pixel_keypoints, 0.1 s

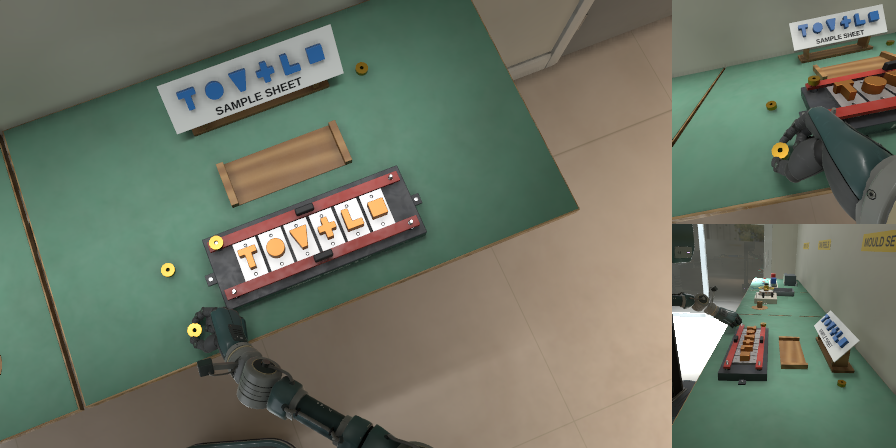R -279 211 1454, -70 16 69, 5 -96 26, 12, tips 15 26 124, 15 63 125, 7 44 69, -10 40 61, -21 39 55. Base. Camera 1485, 0 -27 -96

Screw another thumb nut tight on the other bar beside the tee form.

R403636476366648479366632477t501511497i502489497m500500498r500500498l500500499 B500500500
